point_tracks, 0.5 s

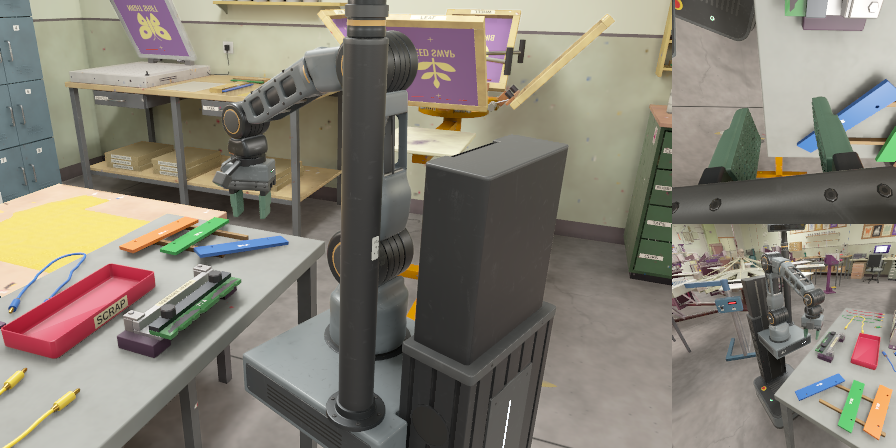R -174 -30 1171, 0 93 38, -98 -7 18, 46. Base. Camera 586, 1 -93 -37
0: (247.1, 151.9, 1.126)
1: (266.0, 209.6, 1.165)
2: (235.4, 207.4, 1.177)
base: (0.000, 0.000, 0.000)

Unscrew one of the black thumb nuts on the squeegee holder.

0: (208.7, 187.1, 1.075)
1: (226.8, 248.2, 1.105)
2: (200.7, 241.4, 1.135)
